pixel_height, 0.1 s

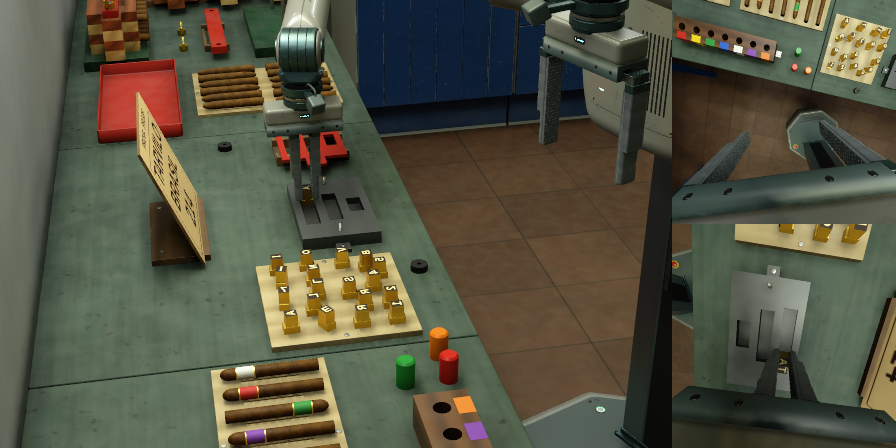R -76 878 1739, 0 100 0, -99 0 -16, 17. L 293 595 1266, 0 100 0, -51 0 86, 128. Base. Camera 921, -1 48 88, 100 3 0

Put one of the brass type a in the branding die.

R306192038500500500483 L584152325 B500500500
